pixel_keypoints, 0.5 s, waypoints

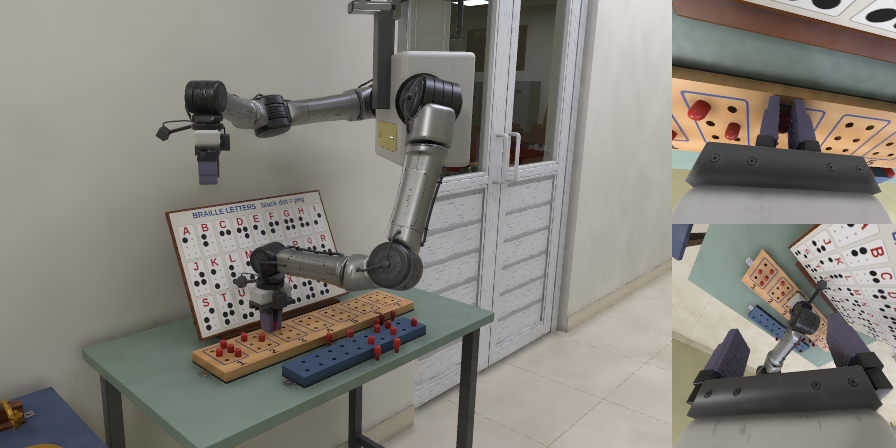R -285 -109 1301, -1 97 22, -15 -22 96, 94. L -162 253 1446, 0 97 22, 72 -15 67, 14. Base. Camera 581, 1 -98 -22

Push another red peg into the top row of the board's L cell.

R371346500 L434575498443640502427647495 B500500500
